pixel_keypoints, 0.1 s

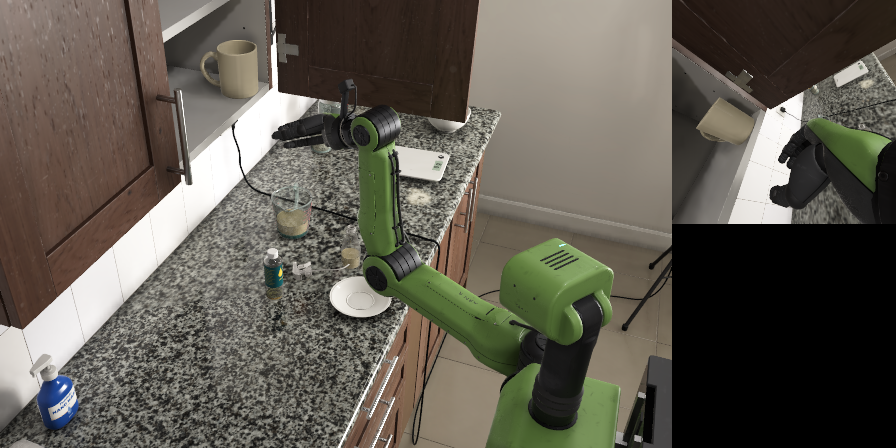R -102 -174 1442, -96 16 22, 18 -25 95, 34, tips 15 22 125, 21 71 126, 4 71 126, -13 71 122. Camera 1202, 1 -82 -57

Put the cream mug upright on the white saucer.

R506328490442350488449344492t500500500i500500500m500500500r500500500
